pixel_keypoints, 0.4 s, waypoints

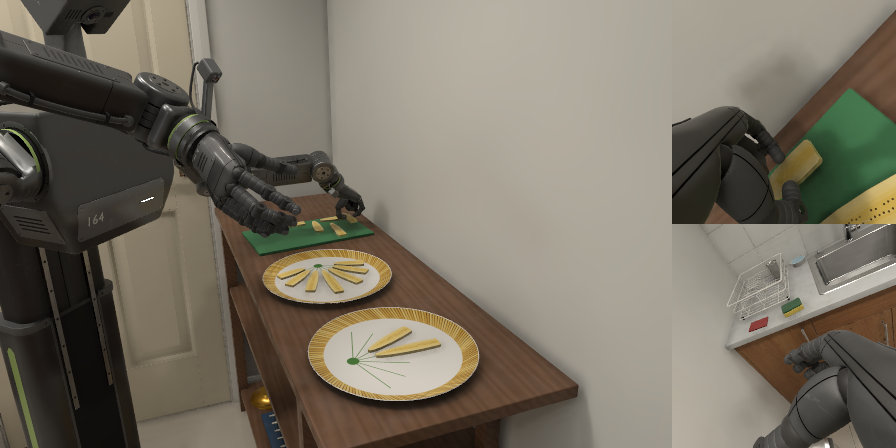R -53 -40 642, 90 33 29, 7 55 -83, 81, tips 13 -10 103, 18 89 104, 3 90 105, -11 90 102, -24 88 86. L 39 -16 1633, -6 86 50, -90 17 -40, 10, tips 14 -23 90, 15 -55 92, 5 -37 55, -8 -34 49, -18 -34 45. Base. Camera 1379, -3 -94 -33

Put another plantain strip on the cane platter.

R354392500454417500454482500 L515433499509489500515487497t500499498i500503498m500499499r499499499l500500499 B500500500
